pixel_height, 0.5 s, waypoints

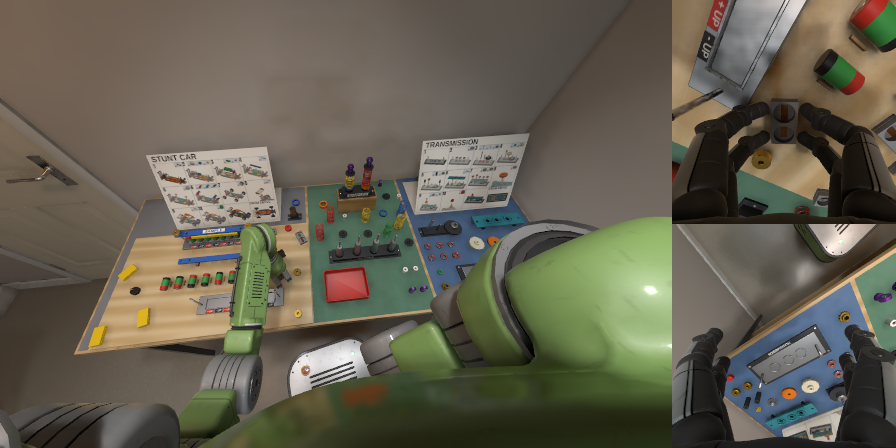R 517 615 170, 0 100 0, -90 0 44, 126, tips 18 -74 147, 18 74 147, -18 74 147, -18 -74 147. L -204 767 284, 0 100 0, -62 0 79, 32, tips 18 24 147, 18 -24 146, -18 -24 146, -18 24 146. Base. Camera 793, 0 84 55, 100 0 0

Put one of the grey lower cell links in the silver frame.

R526294178 L278274025500500500478t500483494i500523491m500523491r500477491 B500500500
